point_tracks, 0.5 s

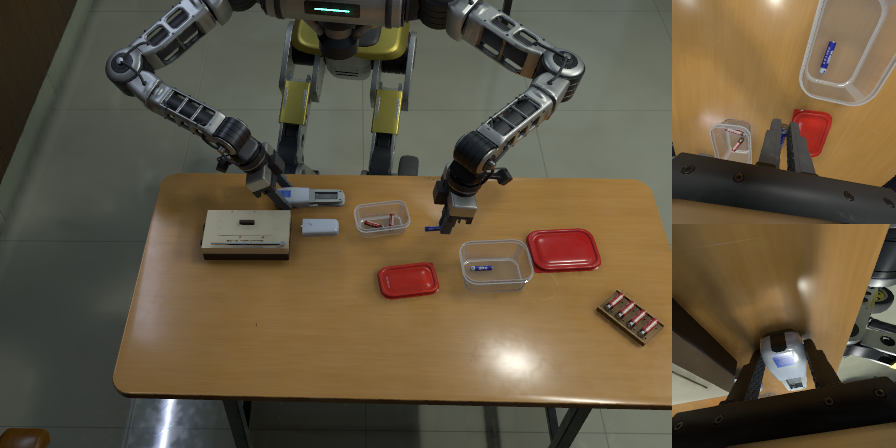R -111 -63 1632, 48 56 67, 1 -77 64, 48. L 220 2 1465, -14 62 77, 2 78 -62, 9. Base. Camera 1755, -1 -64 -77
0: (255.2, 161.7, 1.551)
1: (284.4, 206.5, 1.610)
2: (286.0, 183.7, 1.654)
10: (460.7, 184.3, 1.372)
11: (445.5, 229.7, 1.456)
12: (443.8, 218.3, 1.474)
base: (0.000, 0.000, 0.000)

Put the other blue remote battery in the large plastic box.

0: (255.3, 161.7, 1.552)
1: (284.5, 204.9, 1.614)
2: (285.8, 185.4, 1.651)
10: (513.8, 213.4, 1.342)
11: (491.2, 256.5, 1.426)
12: (489.3, 248.3, 1.439)
